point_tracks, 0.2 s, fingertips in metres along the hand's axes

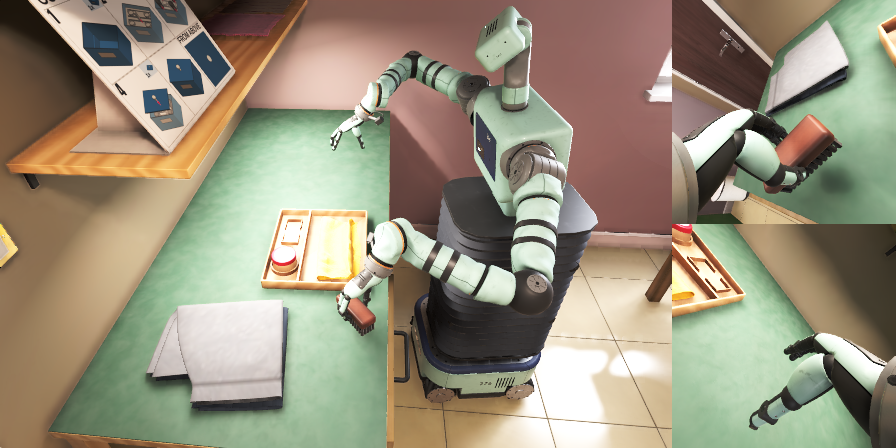R 42 -267 1491, 2 78 63, -100 4 -1, 81, tips 13 -11 103, 18 89 104, 3 89 105. L 45 197 1005, 3 78 63, 82 -38 43, 39, tips 13 -12 104, 18 -63 105, 4 -63 105. Base. Camera 879, -3 -78 -63
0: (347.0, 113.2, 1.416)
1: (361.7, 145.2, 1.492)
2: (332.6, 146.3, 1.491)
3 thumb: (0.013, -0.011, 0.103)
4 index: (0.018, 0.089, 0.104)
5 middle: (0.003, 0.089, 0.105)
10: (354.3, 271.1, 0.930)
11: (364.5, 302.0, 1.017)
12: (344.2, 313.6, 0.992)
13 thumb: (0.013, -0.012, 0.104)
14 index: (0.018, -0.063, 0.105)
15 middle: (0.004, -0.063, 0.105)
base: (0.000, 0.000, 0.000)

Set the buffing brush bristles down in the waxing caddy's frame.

0: (346.8, 113.2, 1.416)
1: (361.5, 145.3, 1.492)
2: (332.4, 146.3, 1.491)
3 thumb: (0.013, -0.011, 0.104)
10: (344.1, 253.4, 0.958)
11: (352.5, 286.5, 1.042)
12: (336.7, 293.8, 1.025)
13 thumb: (0.014, -0.019, 0.103)
14 index: (0.018, -0.058, 0.104)
15 middle: (0.004, -0.061, 0.105)
